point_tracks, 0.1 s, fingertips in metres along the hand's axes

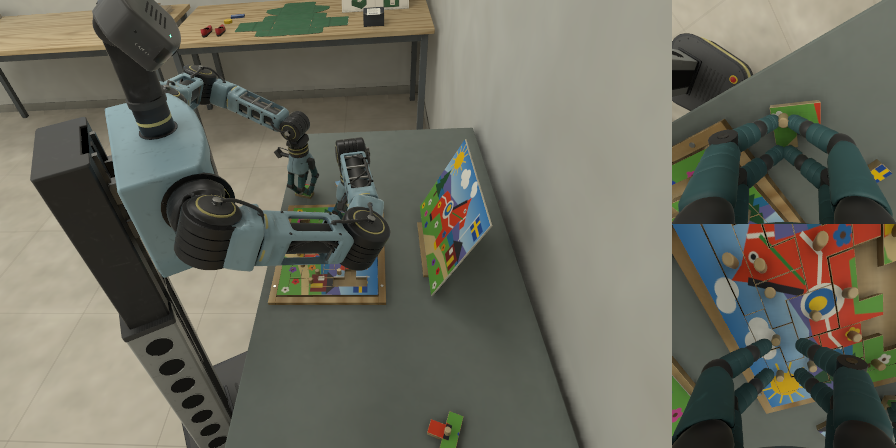R 51 -10 1202, 7 73 68, -93 -20 32, 24, tips 18 -20 131, 19 20 131, -19 19 131, -19 -19 131. L -97 -108 1377, 8 74 66, 52 -60 61, 6, tips 19 10 131, 19 -12 131, -19 -6 128, -19 6 128. Base. Camera 855, -8 -74 -67
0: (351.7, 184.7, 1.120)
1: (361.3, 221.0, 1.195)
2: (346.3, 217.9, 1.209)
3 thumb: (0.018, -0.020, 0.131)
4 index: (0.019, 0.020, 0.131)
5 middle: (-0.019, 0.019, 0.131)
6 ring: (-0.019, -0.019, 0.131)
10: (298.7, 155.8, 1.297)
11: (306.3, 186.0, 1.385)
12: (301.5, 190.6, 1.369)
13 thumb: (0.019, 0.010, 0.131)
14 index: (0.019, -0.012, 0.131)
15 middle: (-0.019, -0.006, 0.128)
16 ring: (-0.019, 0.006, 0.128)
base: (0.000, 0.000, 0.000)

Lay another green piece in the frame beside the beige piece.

0: (363.5, 203.8, 1.060)
1: (372.3, 241.7, 1.132)
2: (357.0, 236.9, 1.149)
3 thumb: (0.018, -0.020, 0.132)
4 index: (0.019, 0.020, 0.132)
6 ring: (-0.019, -0.020, 0.130)
10: (298.2, 151.4, 1.285)
11: (305.3, 182.7, 1.370)
12: (301.6, 186.2, 1.358)
13 thumb: (0.019, 0.001, 0.127)
14 index: (0.019, 0.004, 0.123)
15 middle: (-0.019, 0.003, 0.124)
16 ring: (-0.019, -0.004, 0.123)
